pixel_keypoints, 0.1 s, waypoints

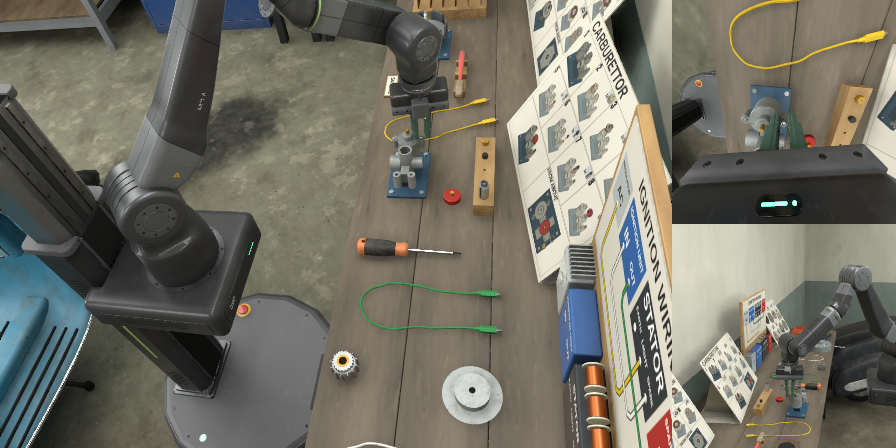R 180 -194 1150, 17 60 78, 98 -10 -14, 12. Base. Camera 1732, -18 -60 -78

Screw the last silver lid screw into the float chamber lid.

R581294500579363499588361501 B500500500
